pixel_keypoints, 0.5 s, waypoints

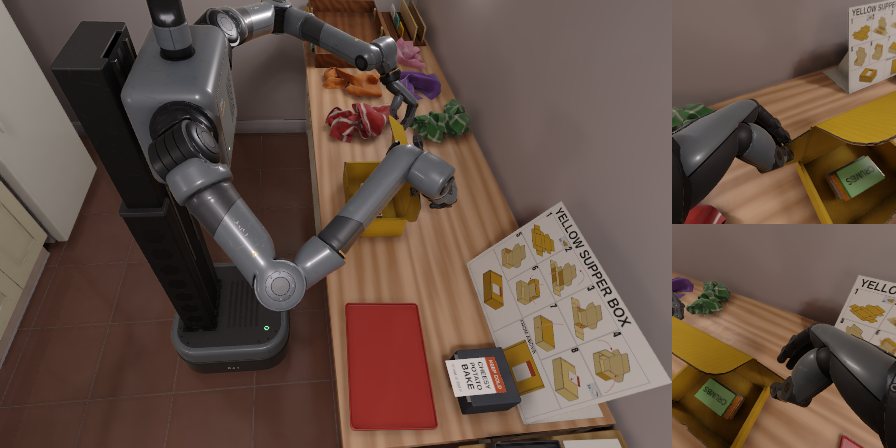R 217 -77 965, -34 17 93, 94 -1 34, 32, tips 17 23 123, 26 71 125, 6 71 124, -15 72 121. L 190 -294 1188, -23 91 35, -97 -17 -19, 0, tips 16 -38 123, 24 -52 124, 6 -53 123, -13 -52 121. Base. Camera 1743, 6 -62 -78

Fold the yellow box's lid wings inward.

R609442542575458539587460535t500509499i500494499m500496500r500496500 L572295500558354500564356500t504473487i499515493m500507496r500505498 B501500500
